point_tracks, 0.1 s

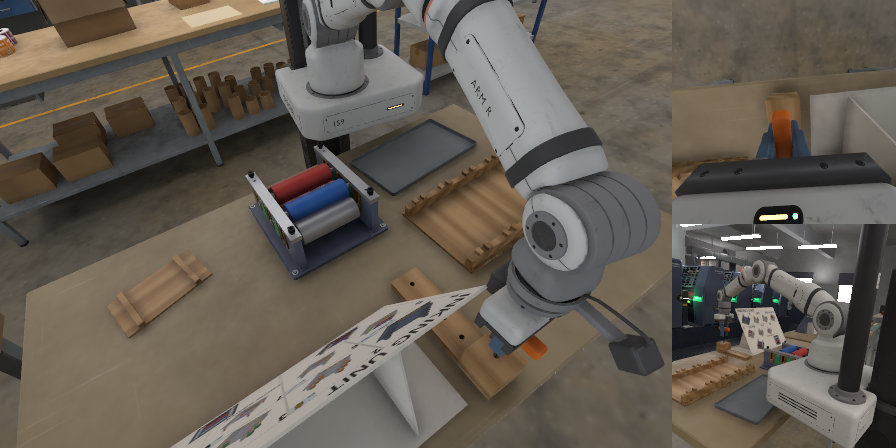R 220 149 435, 9 67 73, -85 44 -30, 17. Base. Camera 552, -9 -68 -73
0: (538.3, 289.3, 0.347)
1: (515.4, 330.9, 0.441)
2: (495.3, 346.4, 0.430)
base: (0.000, 0.000, 0.000)

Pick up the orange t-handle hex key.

0: (552.2, 268.4, 0.319)
1: (519.9, 321.1, 0.411)
2: (508.4, 329.8, 0.405)
